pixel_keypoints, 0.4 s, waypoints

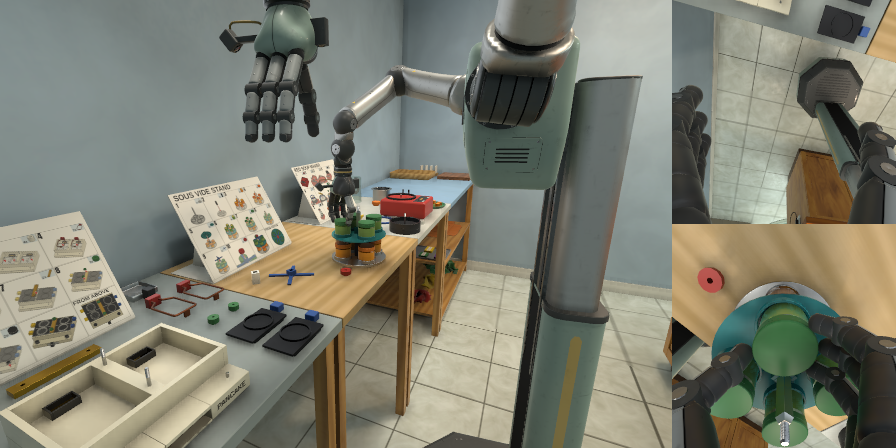R 25 -17 1220, 1 96 28, -45 -25 86, 56, tips 0 -36 144, 23 29 147, 0 37 147, -23 26 147. L -59 -134 504, 2 96 27, 31 -26 91, 126, tips 0 76 145, 23 -74 147, 0 -74 147, -23 -74 147. Base. Camera 466, -2 -96 -27

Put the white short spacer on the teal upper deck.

R506438500513496495500487504t500494501i500512500m500505500r500515500 L452213500476354500432357500 B500500500
